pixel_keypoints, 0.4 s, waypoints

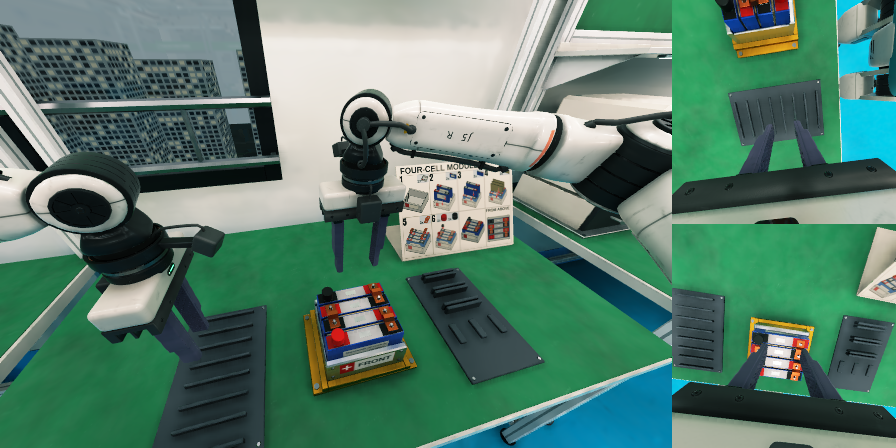R 40 73 441, 0 81 58, 97 -14 19, 60. L -224 182 356, 0 82 58, 23 56 -80, 38. Base. Camera 520, 0 -82 -58

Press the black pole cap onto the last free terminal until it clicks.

done
